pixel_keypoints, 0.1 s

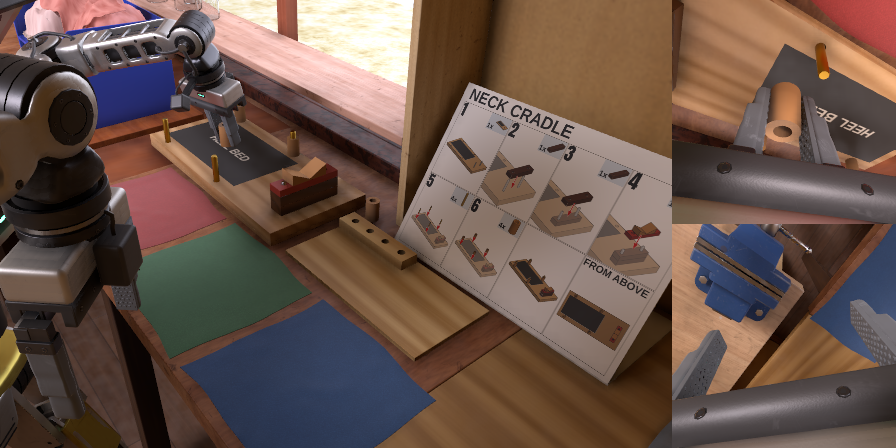R -195 100 497, -1 83 56, 8 -55 83, 110. L -203 -164 1127, 15 69 71, -80 -34 49, 25. Base. Camera 1517, 1 -83 -56

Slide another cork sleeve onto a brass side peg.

R231499500 L367282512382361506390366517 B500500500
